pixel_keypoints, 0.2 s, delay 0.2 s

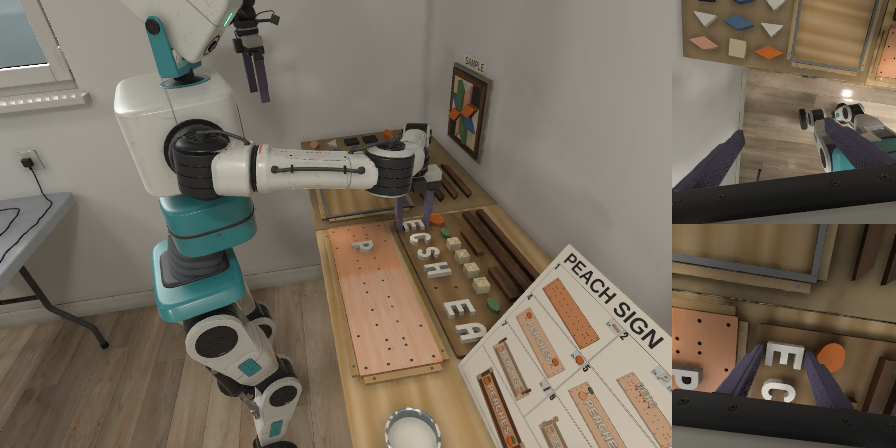R 217 -1 1073, 8 82 56, 99 -15 7, 66. L -238 -406 1183, 8 82 56, 42 49 -77, 128. Base. Camera 635, -8 -82 -56

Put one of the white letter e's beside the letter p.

R577442500565500501586496499 B500500500
